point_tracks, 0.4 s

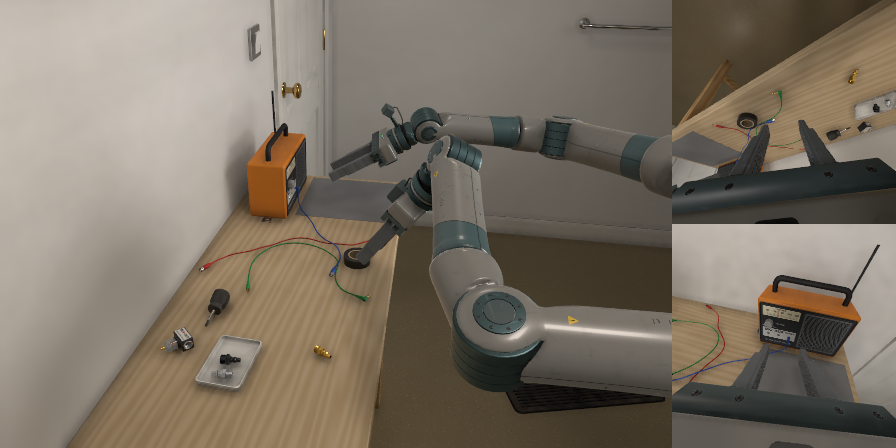R -1 -140 1441, -87 40 29, 7 -49 87, 54. L 70 48 1070, -47 58 67, -54 41 -74, 54. Base. Camera 1559, 1 -87 -49
0: (375.5, 149.2, 1.406)
1: (333.5, 175.2, 1.409)
2: (335.4, 163.8, 1.473)
10: (405.7, 211.0, 0.990)
11: (361.7, 256.5, 1.042)
12: (380.2, 239.6, 1.097)
base: (0.000, 0.000, 0.000)

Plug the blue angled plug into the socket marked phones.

0: (375.3, 149.3, 1.406)
1: (333.4, 175.3, 1.409)
2: (335.3, 163.9, 1.473)
10: (408.0, 208.0, 0.985)
11: (363.0, 253.4, 1.037)
12: (381.6, 236.5, 1.092)
